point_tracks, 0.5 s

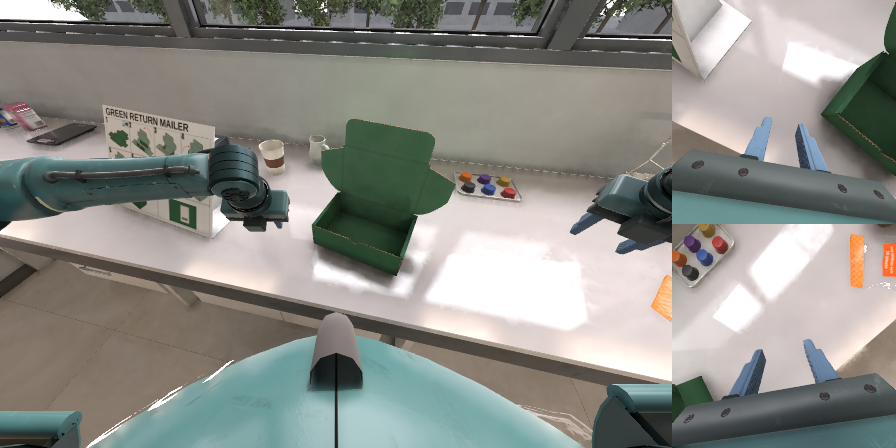R 466 22 393, 26 43 86, 73 49 -47, 54. L -151 -3 505, -6 32 95, 100 2 5, 34. Base. Head 0 46. Camera 1324, 0 -70 -72
0: (671.2, 200.3, 0.290)
1: (574.6, 225.3, 0.411)
2: (629.0, 247.2, 0.376)
10: (252.7, 199.5, 0.391)
11: (280.4, 222.0, 0.506)
12: (256.0, 221.5, 0.504)
base: (0.000, 0.000, 0.000)
head: (0.001, 0.800)

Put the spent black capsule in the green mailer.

0: (671.4, 200.4, 0.289)
1: (574.7, 225.3, 0.410)
2: (629.0, 247.2, 0.376)
10: (252.8, 199.5, 0.391)
11: (280.4, 222.0, 0.506)
12: (256.1, 221.5, 0.504)
base: (-0.018, -0.085, 0.263)
